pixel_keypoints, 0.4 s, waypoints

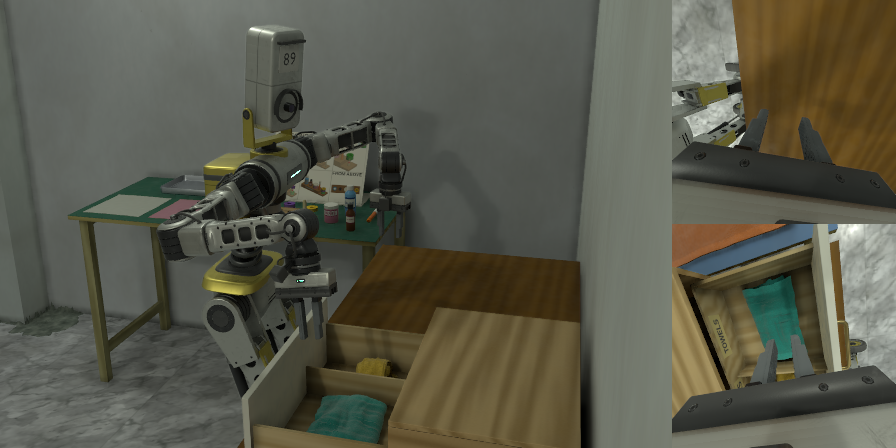R -48 210 1440, 10 99 10, -95 7 32, 20. L 158 23 2170, 2 95 32, 89 13 -44, 44. Base. Camera 1679, -2 -95 -32

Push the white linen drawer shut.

R415572543442648550434652546 L553452500 B500500500
